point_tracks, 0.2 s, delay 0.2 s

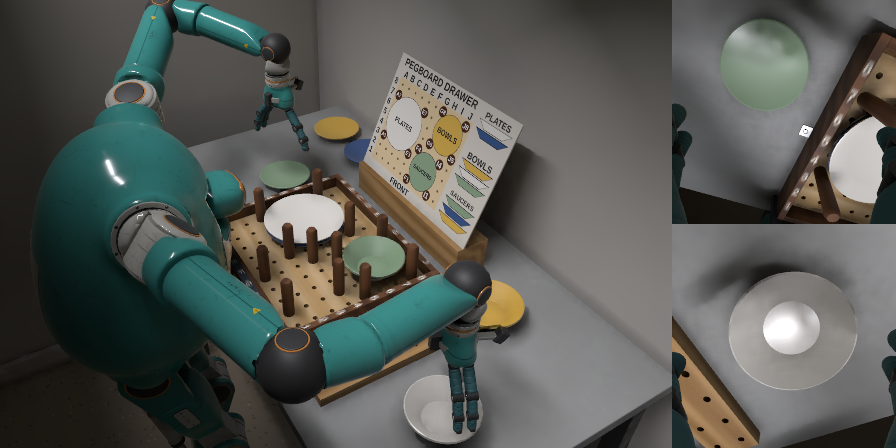R 195 274 1061, 0 79 61, 15 61 -78, 126, tips 0 -86 139, 12 85 140, -12 85 140. L -138 -227 1591, 1 78 63, 74 41 -53, 126, tips 0 83 141, 12 -82 142, -12 -82 142. Base. Camera 974, -2 -78 -62
0: (456.7, 335.4, 0.987)
1: (436.7, 350.1, 1.118)
2: (461.5, 419.2, 1.004)
3: (0.000, -0.086, 0.139)
4: (0.012, 0.085, 0.140)
5: (-0.012, 0.085, 0.140)
10: (277.9, 92.2, 1.515)
11: (301.5, 144.5, 1.552)
12: (261.9, 125.4, 1.629)
13: (0.000, 0.083, 0.141)
14: (0.012, -0.082, 0.142)
15: (-0.012, -0.082, 0.142)
base: (0.000, 0.000, 0.000)

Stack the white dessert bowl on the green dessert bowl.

0: (452.8, 346.8, 0.994)
1: (433.3, 360.2, 1.124)
2: (457.6, 429.9, 1.010)
3: (0.000, -0.085, 0.139)
4: (0.012, 0.085, 0.139)
10: (277.9, 92.2, 1.515)
11: (301.5, 144.6, 1.552)
12: (261.9, 125.4, 1.629)
